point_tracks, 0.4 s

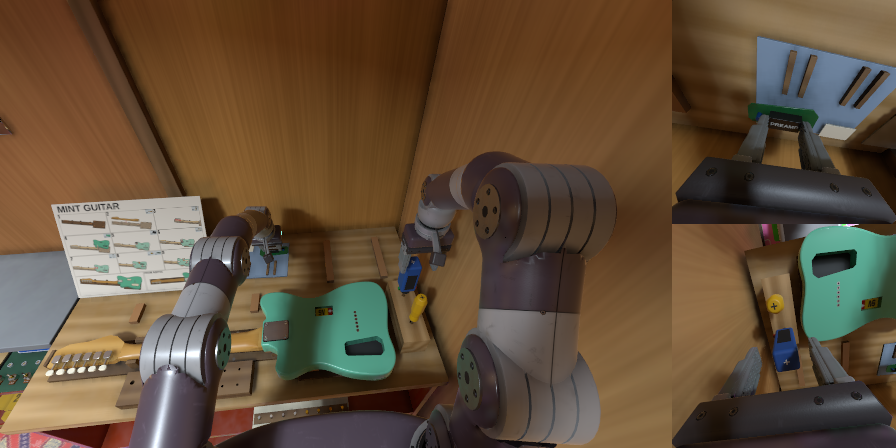R 198 98 692, 0 71 71, -99 7 -7, 66. L -220 77 985, -2 41 91, -100 6 -5, 43. Base. Camera 807, 0 -72 -70
0: (428.6, 229.2, 0.607)
1: (434.5, 262.3, 0.695)
2: (399.6, 265.2, 0.689)
10: (263.8, 231.8, 0.876)
11: (261.6, 245.9, 0.983)
12: (280.1, 244.8, 0.987)
base: (0.000, 0.000, 0.000)

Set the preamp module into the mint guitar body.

0: (428.6, 229.2, 0.607)
1: (434.4, 262.2, 0.695)
2: (399.6, 265.1, 0.689)
10: (266.3, 236.4, 0.819)
11: (271.4, 249.0, 0.933)
12: (286.5, 253.3, 0.920)
